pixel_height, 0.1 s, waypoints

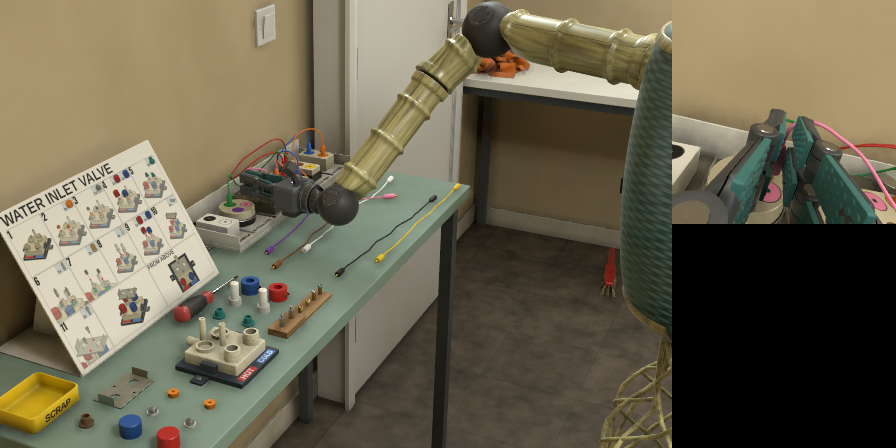R -192 808 2020, -84 0 54, 54 -1 84, 10. Base. Camera 906, 0 41 91, 100 0 0

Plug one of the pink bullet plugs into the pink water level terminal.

R250188086500500500490 B500500500
